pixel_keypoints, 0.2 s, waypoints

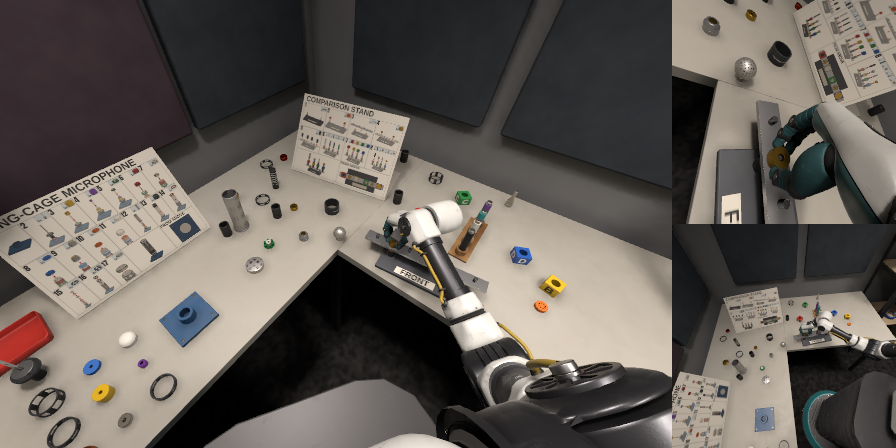R 173 52 829, 0 67 74, -46 -66 59, 20, tips 13 29 124, 24 64 126, 6 65 125, -10 41 57, -22 41 51. Base. Head -18 48. Camera 736, 0 -67 -75

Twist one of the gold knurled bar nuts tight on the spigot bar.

R564483500557530504556520495t504517495i498490497m500493497r500500500l500501499 B500500500
